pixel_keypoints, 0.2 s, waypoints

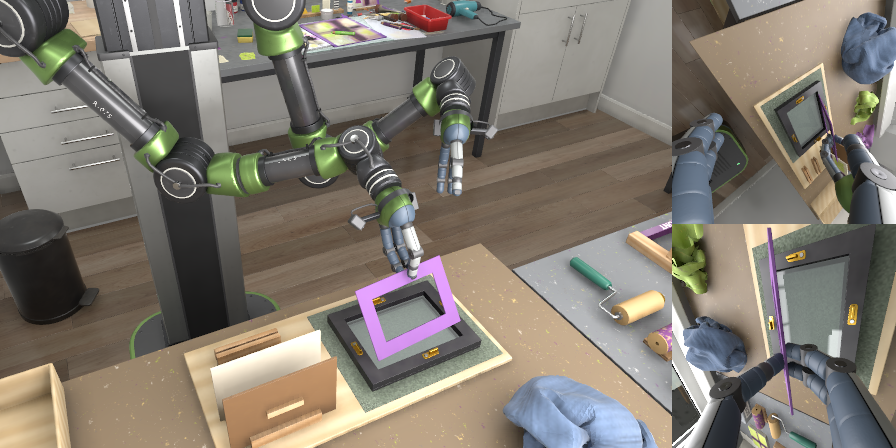R 132 82 994, 27 95 17, -38 -6 92, 0, tips 0 -6 145, 12 8 147, -12 8 146. L 231 -74 1115, -5 100 9, -5 8 -99, 126, tips 0 75 145, 12 -74 147, -12 -74 147. Base. Camera 809, 1 -80 -60

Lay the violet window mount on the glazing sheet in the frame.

R557478505575574505569572505t500524485i500478488m500480490 L617354500 B500500500
